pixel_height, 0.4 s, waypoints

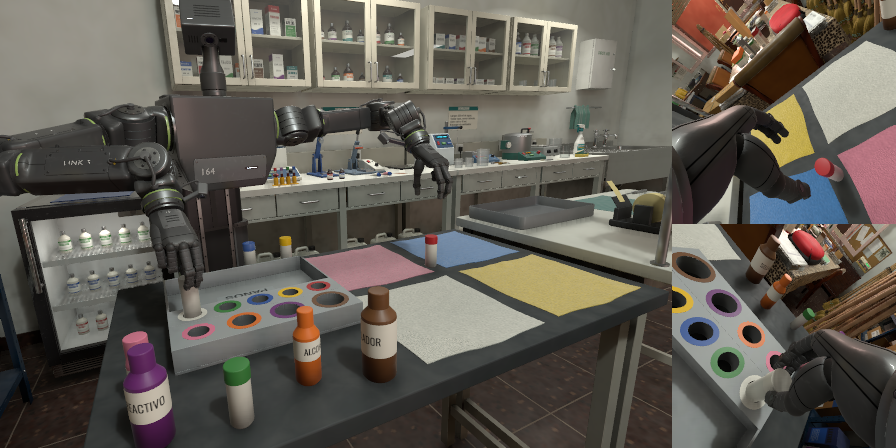R -252 224 577, -3 100 1, 60 2 -80, 23, tips 14 21 104, 21 56 105, 6 56 105, -8 35 47, -18 35 43. L 219 144 887, 0 100 0, -60 0 80, 60, tips 13 -4 105, 20 -76 106, 5 -76 105, -8 -34 56, -18 -33 50. Base. Camera 327, -1 23 97, 100 4 0

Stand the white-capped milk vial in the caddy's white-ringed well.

R188284092500500500485t501518495i498491497m499491497r500499501l500500500 L429191183500500500501t500500500i500500500m500500500r500500500l500500500
